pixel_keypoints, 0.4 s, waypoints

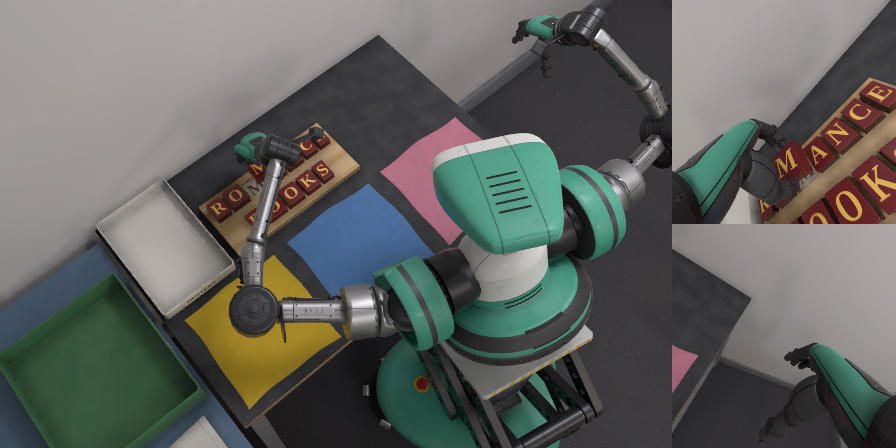R 455 -392 1662, 4 44 90, -47 -79 40, 96, tips 15 -12 123, 21 106 124, 4 106 125, -13 107 122, -28 104 102. L -176 -134 1660, -10 51 86, 54 75 -38, 45, tips 15 -17 124, 23 -77 125, 6 -77 125, -10 -43 56, -22 -42 51. Base. Camera 1520, -4 -44 -90

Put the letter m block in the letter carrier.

R705195500 L418382519424440520412418515t499483497i500508499m500510498r500500500l501501501 B500500500
